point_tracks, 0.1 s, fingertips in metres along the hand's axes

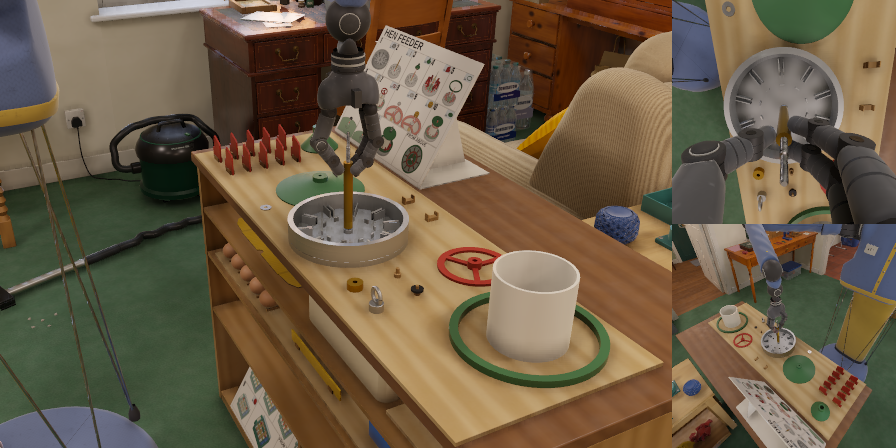R 23 -111 1408, 1 89 45, 94 -16 30, 9, tips 0 -21 176, 15 13 178, -15 9 176. Base. Camera 706, -1 -89 -46
0: (347.3, 100.1, 1.354)
1: (340.0, 163.8, 1.404)
2: (354.9, 161.6, 1.413)
3 thumb: (0.000, -0.021, 0.176)
4 index: (0.015, 0.013, 0.178)
5 middle: (-0.015, 0.009, 0.176)
base: (0.000, 0.000, 0.000)

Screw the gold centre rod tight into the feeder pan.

0: (347.1, 100.4, 1.353)
1: (336.6, 165.5, 1.398)
2: (357.6, 160.6, 1.418)
3 thumb: (0.000, -0.026, 0.176)
4 index: (0.015, 0.022, 0.178)
5 middle: (-0.015, 0.024, 0.177)
